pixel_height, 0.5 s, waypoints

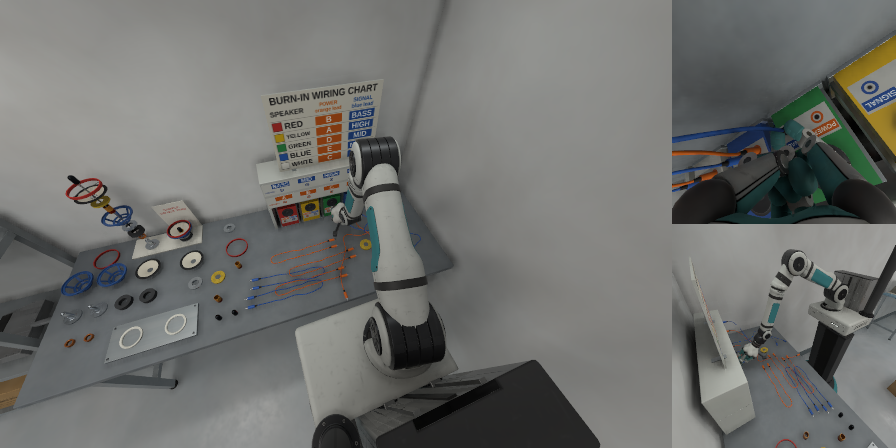R 9 871 733, -21 73 65, -22 -68 69, 20, tips 0 35 63, -15 13 83, 9 1 142, -9 0 142, 14 3 78. Base. Camera 919, 0 79 61, 100 0 0

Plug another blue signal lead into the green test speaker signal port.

R337213046502500500505t500497528i521485441m497512505r503513505l481502441 B501500500
